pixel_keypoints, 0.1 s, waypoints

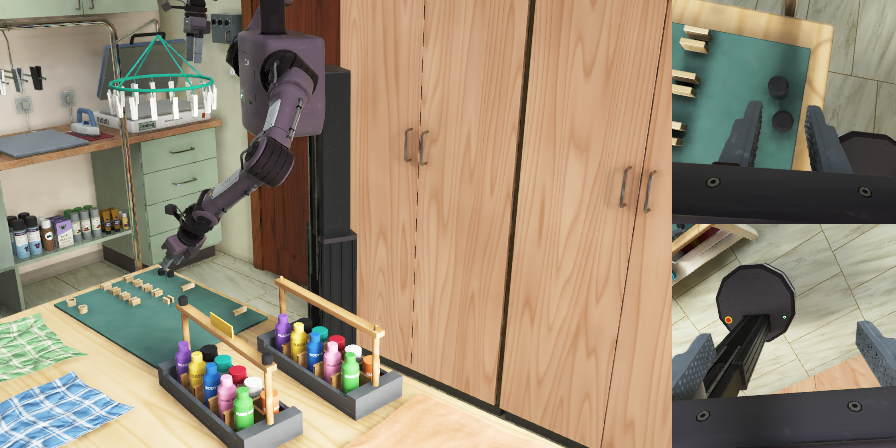R -435 -507 2156, -9 97 25, -39 -26 89, 110. L -461 108 1970, -52 59 62, 59 -28 76, 33. Base. Camera 827, 0 -94 -34

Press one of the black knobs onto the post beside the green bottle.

R359191500362253500354250500 L352519500343551500328560500 B500500500
